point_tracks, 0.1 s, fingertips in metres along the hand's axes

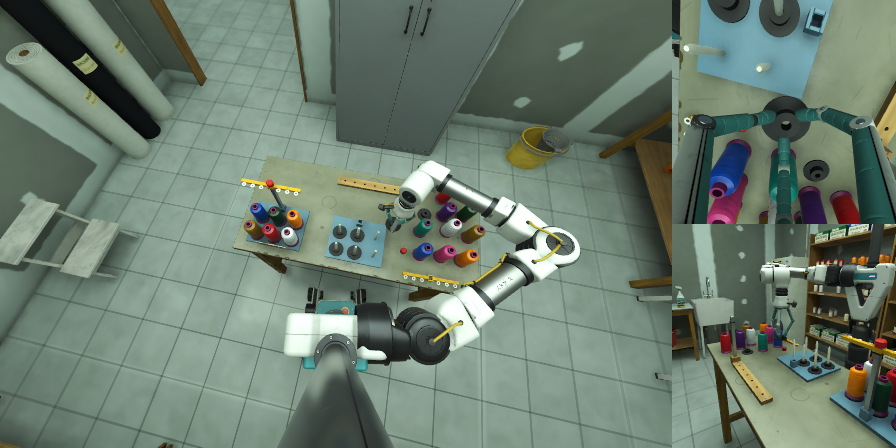R 241 -2 975, 1 36 93, 45 -84 31, 26, tips 0 -17 198, 18 11 199, -17 10 199. Base. Camera 1037, -1 -36 -93
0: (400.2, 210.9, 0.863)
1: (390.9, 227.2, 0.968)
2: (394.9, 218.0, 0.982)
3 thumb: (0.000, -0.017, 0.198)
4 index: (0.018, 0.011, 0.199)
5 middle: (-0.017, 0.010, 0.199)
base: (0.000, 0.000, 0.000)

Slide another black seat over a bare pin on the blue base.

0: (395.8, 223.0, 0.823)
1: (387.2, 237.4, 0.929)
2: (390.1, 230.7, 0.939)
3 thumb: (0.000, 0.001, 0.192)
4 index: (-0.008, -0.005, 0.188)
5 middle: (0.007, -0.003, 0.189)
